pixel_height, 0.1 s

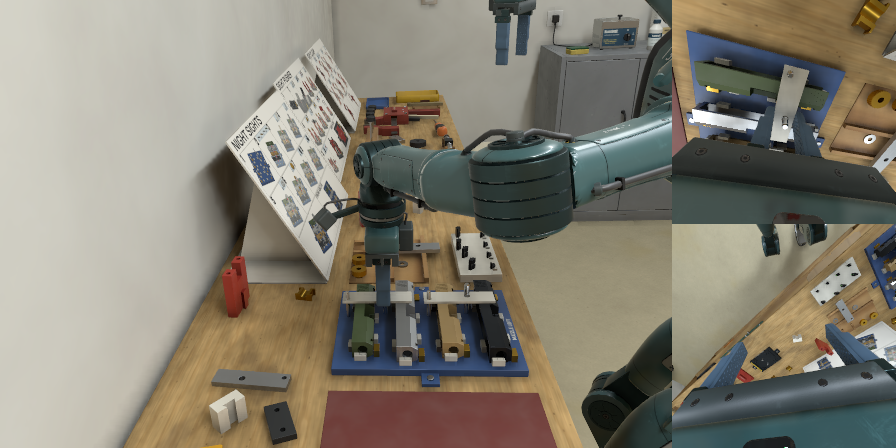R 323 169 1128, 0 100 0, -54 0 -84, 110. L 47 461 772, -1 100 0, 8 0 100, 27. Base. Camera 510, -2 41 91, 100 6 0

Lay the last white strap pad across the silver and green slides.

R511052342 L382291049500500500510
